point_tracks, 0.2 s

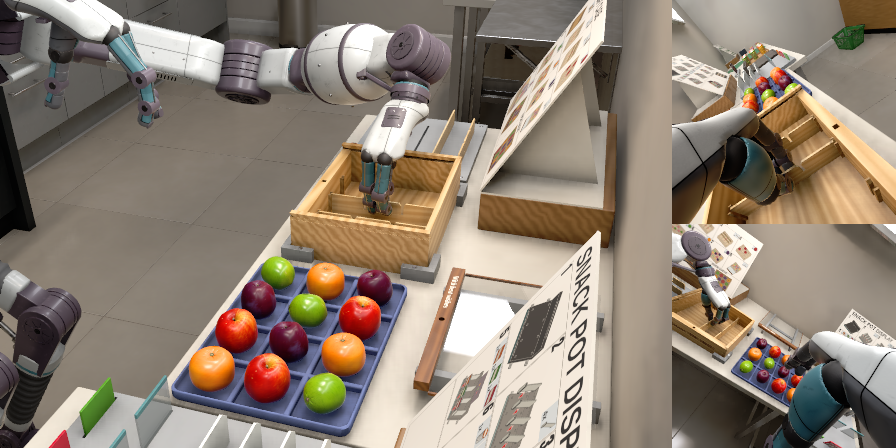R -302 -157 989, 1 86 50, 95 15 -27, 119, tips 21 -14 152, 30 130 154, 6 130 155. L 77 -37 1287, 0 89 45, 35 -42 84, 0, tips 21 -48 153, 34 -68 154, 10 -67 154. Base. Camera 1459, -1 -86 -50
0: (83.8, 7.6, 0.928)
1: (54.2, 95.9, 1.007)
2: (148.0, 107.0, 0.970)
3: (0.021, -0.014, 0.152)
4: (0.030, 0.130, 0.154)
5: (0.006, 0.130, 0.155)
10: (383.0, 133.1, 1.233)
11: (382.7, 198.5, 1.296)
12: (379.2, 203.2, 1.279)
13: (0.021, -0.048, 0.153)
14: (0.034, -0.068, 0.154)
15: (0.010, -0.067, 0.154)
base: (0.000, 0.000, 0.000)

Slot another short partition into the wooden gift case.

0: (84.2, 7.7, 0.928)
1: (54.5, 96.0, 1.007)
2: (148.4, 107.1, 0.970)
10: (383.2, 134.1, 1.234)
11: (382.8, 199.3, 1.296)
12: (379.3, 204.1, 1.280)
14: (0.034, -0.069, 0.154)
